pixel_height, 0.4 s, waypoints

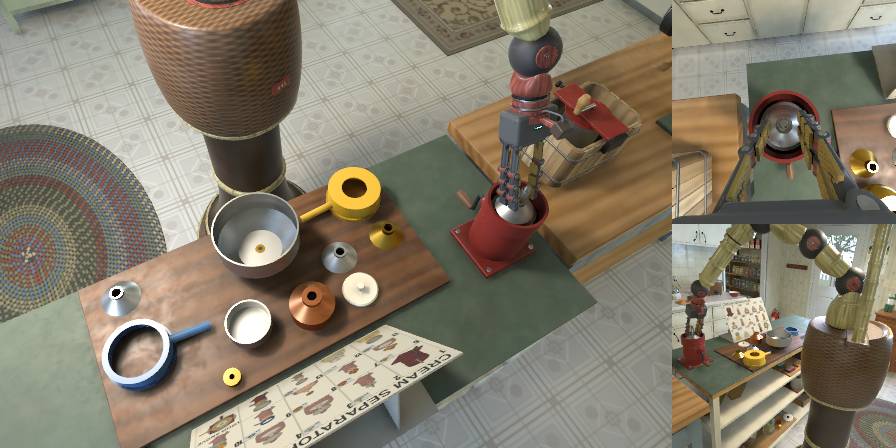R 392 718 526, 18 90 -39, -91 0 -42, 44. Base. Camera 907, 2 85 53, 100 -3 0

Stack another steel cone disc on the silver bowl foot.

R530170262500502500500 B500500500
